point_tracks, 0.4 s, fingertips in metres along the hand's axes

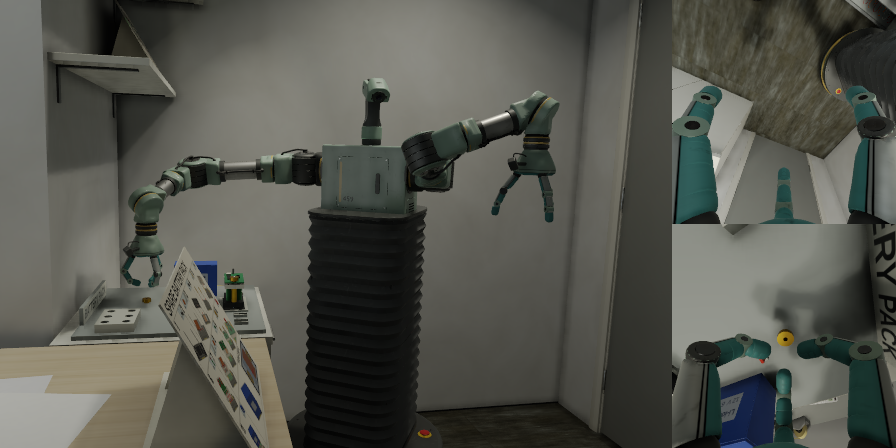R -543 177 1611, -3 99 13, -73 -12 68, 33, tips 0 -24 132, 21 12 132, -21 12 133. L 466 -28 1337, -3 99 13, -93 -8 35, 142, tips 0 82 147, 71 -41 147, -71 -41 147. Base. Camera 470, 3 -99 -13
0: (145.5, 243.3, 1.595)
1: (150.7, 286.2, 1.593)
2: (141.6, 282.7, 1.628)
3 thumb: (0.000, -0.024, 0.132)
4 index: (0.021, 0.012, 0.132)
5 middle: (-0.021, 0.012, 0.133)
10: (533.9, 160.8, 1.321)
11: (494.9, 209.1, 1.366)
12: (566.6, 213.7, 1.309)
13 thumb: (0.000, 0.082, 0.147)
14 index: (0.071, -0.041, 0.147)
15 middle: (-0.071, -0.041, 0.147)
base: (0.000, 0.000, 0.000)

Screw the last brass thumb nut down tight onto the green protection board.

0: (144.6, 250.7, 1.597)
1: (150.2, 293.4, 1.597)
2: (140.4, 289.9, 1.631)
10: (533.9, 160.8, 1.321)
11: (495.0, 209.1, 1.366)
12: (566.7, 213.7, 1.309)
